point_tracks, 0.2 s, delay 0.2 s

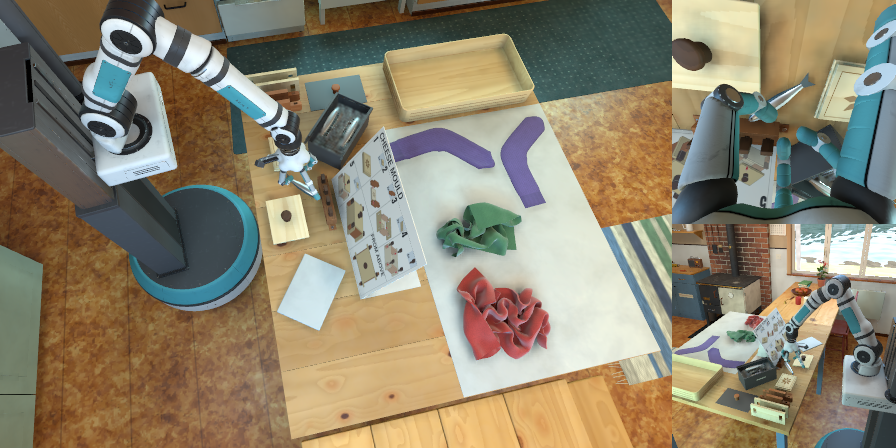R -128 -162 1324, 2 37 93, 56 -77 30, 33, tips 0 -26 133, 113 -37 129, 14 19 133, -14 19 132, -109 -35 133. Base. Camera 1252, 2 -38 -92
0: (290.4, 152.3, 1.212)
1: (290.1, 178.3, 1.316)
2: (299.8, 166.2, 1.331)
3: (0.000, -0.026, 0.133)
4: (0.113, -0.037, 0.129)
5: (0.014, 0.019, 0.133)
6: (-0.014, 0.019, 0.132)
7: (-0.109, -0.035, 0.133)
base: (0.000, 0.000, 0.000)

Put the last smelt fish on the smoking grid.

0: (293.7, 161.8, 1.274)
1: (292.0, 185.9, 1.377)
2: (301.0, 174.9, 1.393)
3: (0.000, -0.024, 0.133)
4: (0.113, -0.036, 0.129)
6: (-0.013, 0.019, 0.132)
7: (-0.113, -0.036, 0.129)
